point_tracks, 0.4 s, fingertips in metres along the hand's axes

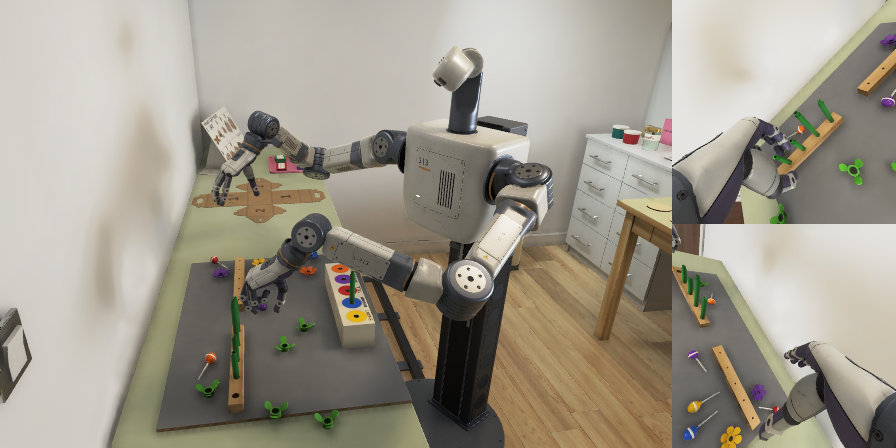R -285 -79 1457, -1 91 41, -78 25 -57, 96, tips 15 -12 123, 21 106 124, 4 106 125, -13 107 122, -28 104 102. L -156 185 1110, -2 91 41, 100 4 -4, 31, tips 15 -24 124, 23 -70 125, 7 -70 125, -10 -40 66, -22 -39 59. Base. Camera 806, 1 -91 -41
0: (234.9, 156.4, 1.407)
1: (255.2, 191.7, 1.490)
2: (219.9, 200.3, 1.423)
3 thumb: (0.015, -0.012, 0.123)
4 index: (0.021, 0.106, 0.124)
5 middle: (0.004, 0.106, 0.125)
6 ring: (-0.013, 0.107, 0.122)
7 little: (-0.028, 0.104, 0.102)
10: (263.2, 258.3, 1.061)
11: (276.8, 306.3, 1.109)
12: (254.0, 305.2, 1.111)
13 thumb: (0.015, -0.024, 0.124)
14 index: (0.023, -0.070, 0.125)
15 middle: (0.007, -0.070, 0.125)
16 ring: (-0.010, -0.040, 0.066)
17 little: (-0.022, -0.039, 0.059)
base: (0.000, 0.000, 0.000)

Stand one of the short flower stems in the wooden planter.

0: (234.9, 156.4, 1.408)
1: (255.2, 191.7, 1.490)
2: (219.9, 200.3, 1.423)
10: (231.5, 286.2, 1.028)
11: (247.3, 333.2, 1.080)
12: (223.1, 334.6, 1.074)
16 ring: (-0.010, -0.040, 0.065)
17 little: (-0.021, -0.039, 0.058)
